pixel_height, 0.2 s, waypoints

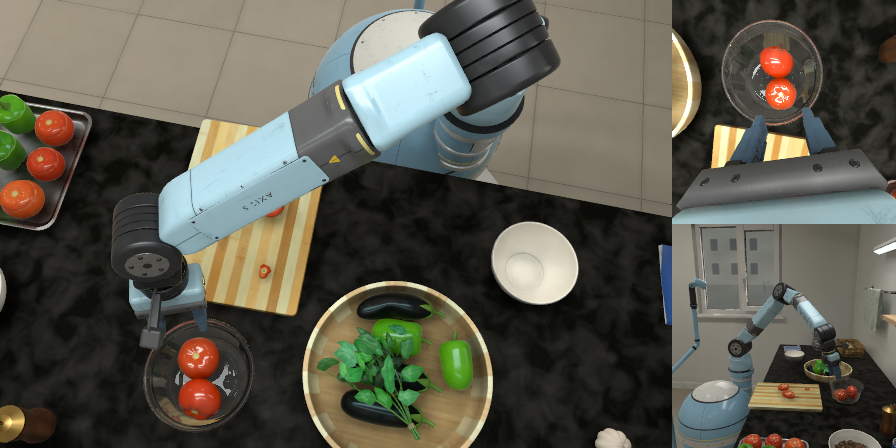R -227 863 167, -2 96 -28, -98 -8 -19, 50. Camera 1010, 1 93 36, 100 -1 0

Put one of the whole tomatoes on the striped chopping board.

R183335133508485500527
